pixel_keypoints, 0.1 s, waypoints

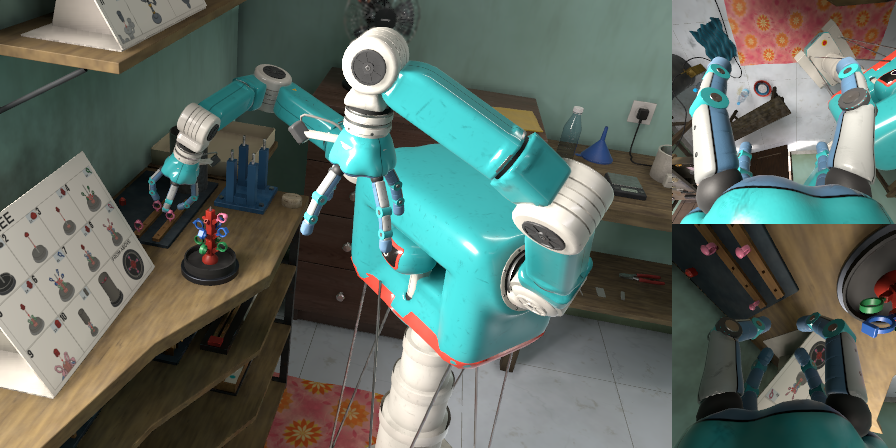R -379 -54 1470, -43 73 53, -1 58 -81, 42, tips 0 -28 123, 28 0 123, 0 27 123, -28 0 123. L 25 -9 869, -10 86 50, -51 -48 72, 126, tips 0 73 123, 73 0 123, 0 -73 123, -73 0 123. Base. Camera 1679, 10 -86 -49

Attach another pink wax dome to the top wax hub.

R339414526327467522313478525t500500500i500500500m500500500r501500500 L529365499491453500548529501 B500500500
